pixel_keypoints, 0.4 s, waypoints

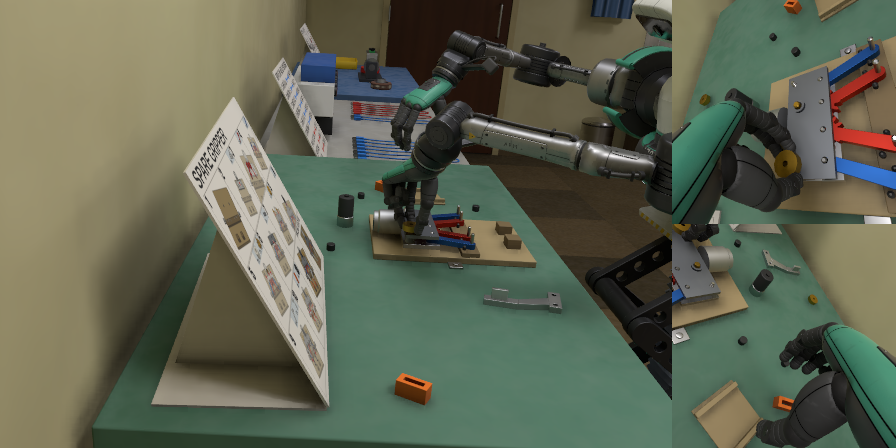R 182 -172 1418, -5 93 36, -86 14 -48, 67, tips 15 6 125, 21 88 126, 4 88 126, -12 88 122, -28 90 109. L 133 0 1161, -5 94 33, 40 32 -86, 22, tips 16 -29 124, 23 -65 125, 6 -66 125, -10 -41 58, -21 -40 52. Base. Camera 446, 5 -94 -35

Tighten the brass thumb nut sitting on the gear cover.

R590292500599375499569380501t500501500i500499500m500500500r500500500 L581398499572501505576495495t500482494i499509497m500510496r500498498l500500500 B500500500
